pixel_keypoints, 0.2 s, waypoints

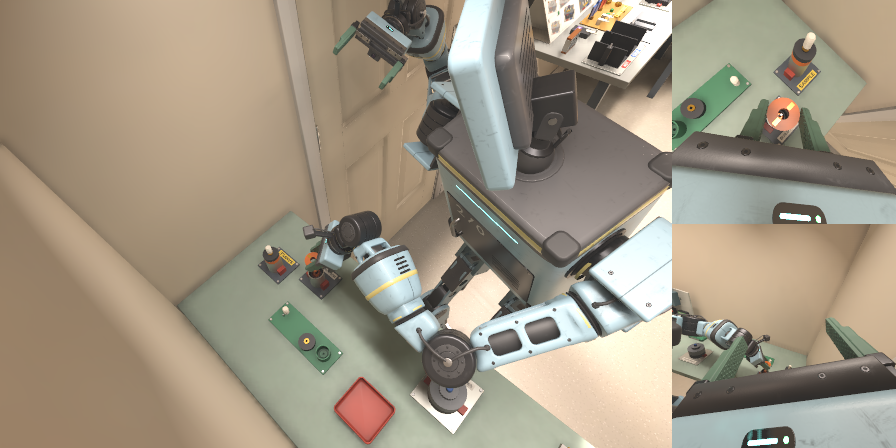R 54 -335 815, -53 75 -39, -81 -59 -4, 110. L -58 89 988, -53 38 76, 20 -81 55, 43. Camera 1841, -8 -57 -82

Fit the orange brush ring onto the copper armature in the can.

R551215499549290499500234500 L502534519479544514474570520
